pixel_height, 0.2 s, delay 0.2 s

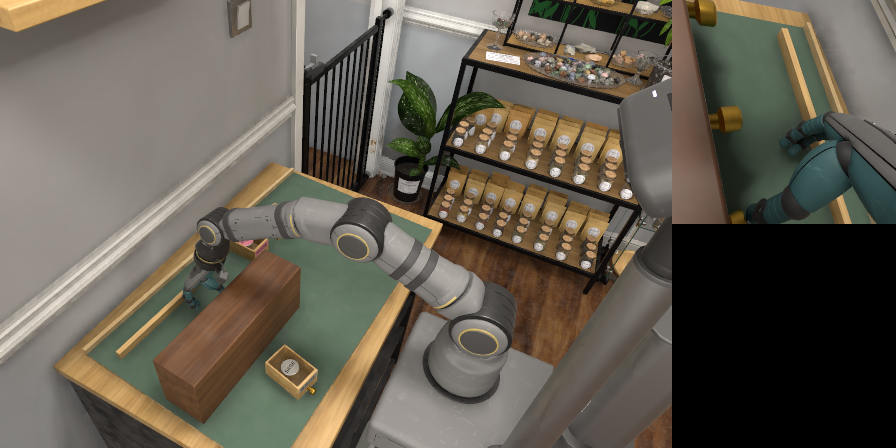R -219 886 690, 36 93 0, -93 36 -4, 65, tips 13 1 105, 18 79 106, 4 79 105. Base. Camera 939, 5 68 74, 100 -7 0

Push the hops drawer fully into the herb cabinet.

R212301052500500499502t501498500i500501500m500501500 B500500500
